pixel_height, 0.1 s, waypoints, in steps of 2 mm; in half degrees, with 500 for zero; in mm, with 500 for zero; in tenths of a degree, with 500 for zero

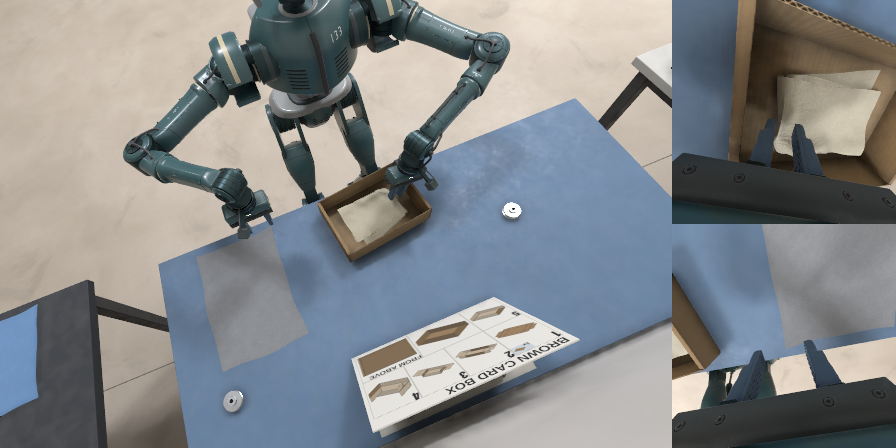R -308 844 400, 0 100 0, -92 0 -38, 50. L 75 950 532, -25 96 -13, -85 -28 -45, 22. Base. Camera 1776, -10 90 42, 99 11 0

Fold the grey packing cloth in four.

R260223466 L396189426502500496500 B500500500
